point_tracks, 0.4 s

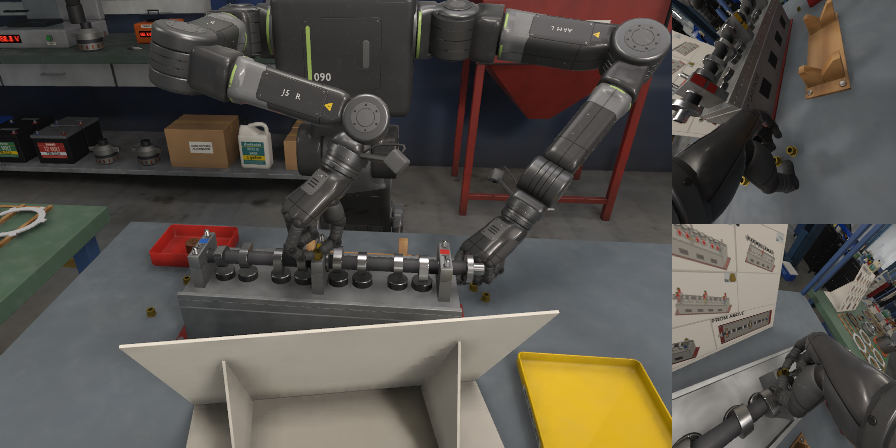R -32 53 747, 3 87 49, -86 27 -43, 3, tips 17 34 106, 18 57 108, 7 45 63, -10 42 56, -22 42 51. L 265 111 916, 2 86 50, 92 -21 32, 24, tips 17 -20 106, 17 -74 108, 6 -44 74, -10 -40 66, -21 -39 59. Base. Camera 582, -2 -86 -50
0: (310.3, 186.7, 0.688)
1: (320.9, 255.0, 0.752)
2: (308.0, 259.4, 0.742)
3: (0.017, 0.034, 0.106)
4: (0.018, 0.057, 0.108)
5: (0.007, 0.045, 0.063)
6: (-0.010, 0.042, 0.056)
7: (-0.022, 0.042, 0.051)
10: (483.0, 226.8, 0.856)
11: (484.2, 278.4, 0.923)
12: (465.2, 284.2, 0.909)
13: (0.017, -0.020, 0.106)
14: (0.017, -0.074, 0.108)
15: (0.006, -0.044, 0.074)
16: (-0.010, -0.040, 0.066)
17: (-0.021, -0.039, 0.059)
base: (0.000, 0.000, 0.000)

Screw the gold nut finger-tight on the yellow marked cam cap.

0: (312.5, 186.4, 0.689)
1: (322.4, 256.7, 0.747)
2: (309.6, 256.1, 0.750)
3: (0.019, 0.041, 0.103)
4: (0.020, 0.050, 0.103)
6: (-0.010, 0.042, 0.057)
10: (482.9, 227.2, 0.856)
11: (484.2, 278.8, 0.923)
12: (465.2, 284.6, 0.909)
14: (0.016, -0.073, 0.108)
15: (0.006, -0.044, 0.075)
17: (-0.021, -0.039, 0.060)
